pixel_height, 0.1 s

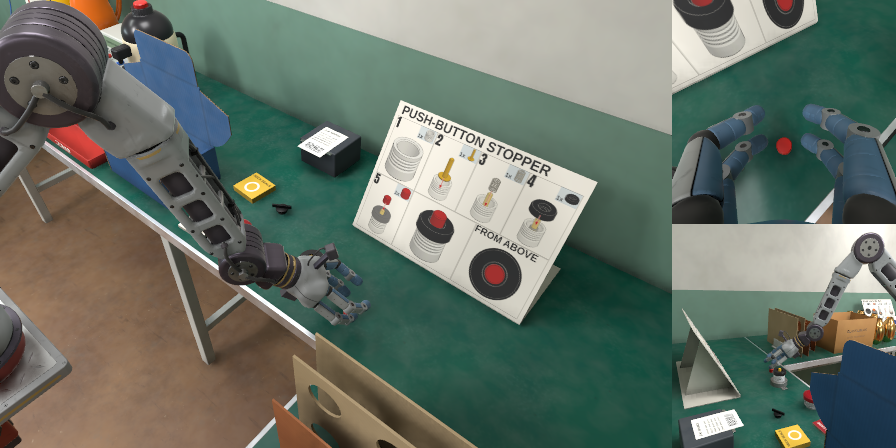R 35 758 592, 74 65 16, 21 0 -98, 39, tips 18 -27 146, 18 28 146, -18 27 146, -18 -27 146. Base. Camera 811, 0 69 72, 100 0 0

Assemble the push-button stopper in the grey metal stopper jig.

R352301040500500500495t500504499i500496499m500495499r500504499 B500500500
